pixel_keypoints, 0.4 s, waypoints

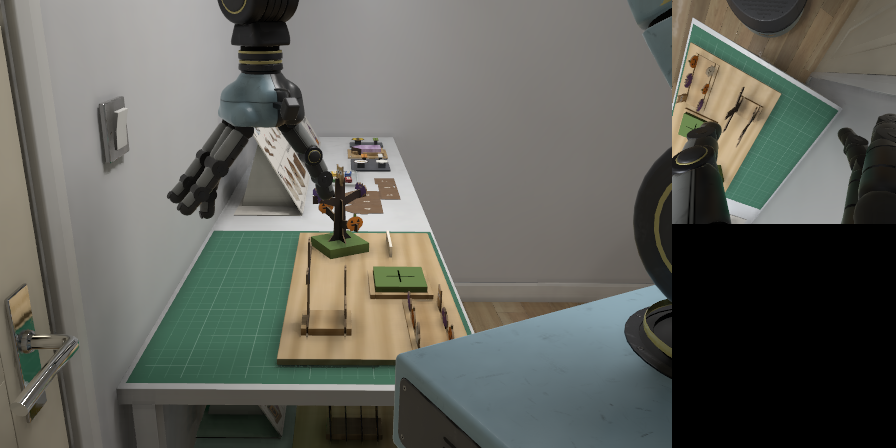R -102 -41 903, 0 95 32, -90 14 -42, 152, tips 0 -97 173, 30 121 160, 0 87 179, -30 121 160. Camera 538, 0 -95 -32

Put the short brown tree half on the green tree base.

R426333500468449490387465511t500534512i500503496m500475506r500503496
